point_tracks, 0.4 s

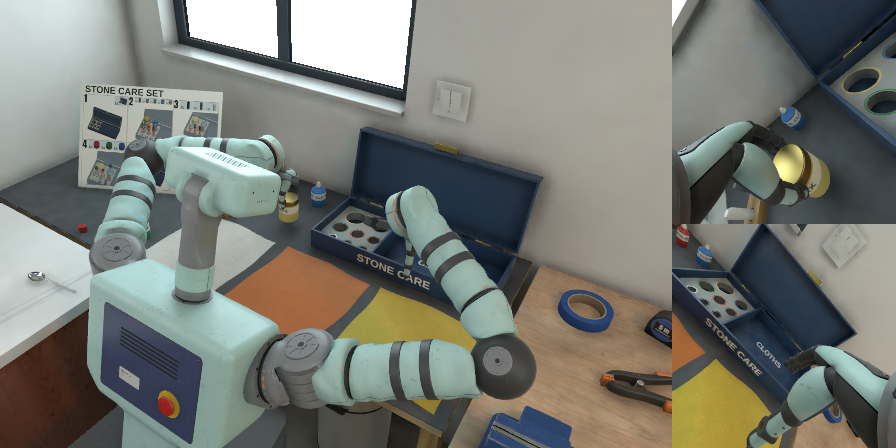R 165 73 1082, -3 82 57, 54 -47 70, 81, tips 13 -10 103, 18 89 104, 3 90 105. L -127 -65 1412, -3 82 57, -33 53 -78, 45, tips 13 -11 104, 19 -69 105, 3 -68 105. Base. Camera 849, 3 -82 -57
0: (424.4, 209.8, 1.013)
1: (405.7, 272.7, 1.047)
2: (427.2, 246.9, 1.117)
3: (0.013, -0.010, 0.103)
4: (0.018, 0.089, 0.104)
5: (0.003, 0.090, 0.105)
10: (286.0, 157.7, 1.343)
11: (281.9, 204.5, 1.387)
12: (291.7, 192.2, 1.437)
13: (0.013, -0.011, 0.104)
14: (0.019, -0.069, 0.105)
15: (0.003, -0.068, 0.105)
base: (0.000, 0.000, 0.000)

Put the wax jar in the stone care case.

0: (424.4, 209.9, 1.013)
1: (405.7, 272.9, 1.046)
2: (427.2, 247.0, 1.117)
10: (299.2, 140.9, 1.317)
11: (294.3, 187.4, 1.367)
12: (304.2, 178.8, 1.404)
13: (0.014, -0.032, 0.100)
14: (0.018, -0.054, 0.103)
15: (0.003, -0.061, 0.104)
